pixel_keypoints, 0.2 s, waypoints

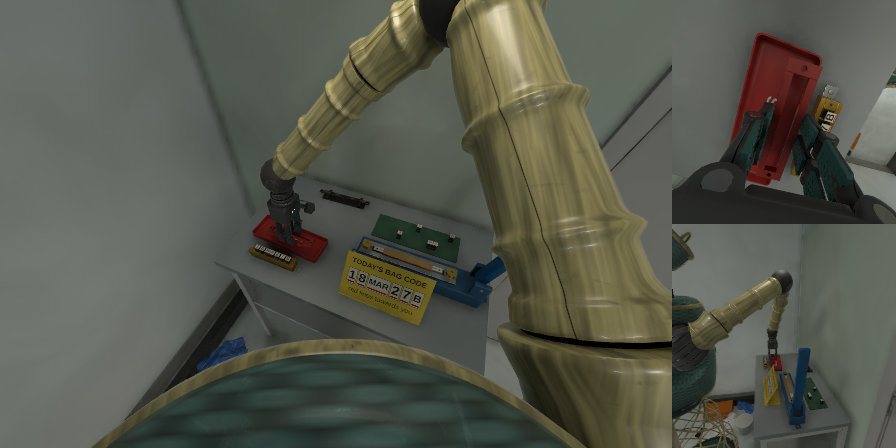R -143 28 830, 0 64 77, -41 70 -59, 35. Base. Head -2 49. Camera 731, 0 -65 -76

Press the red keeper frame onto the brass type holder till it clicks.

R433486477445516476437533482 B500500500 E501500
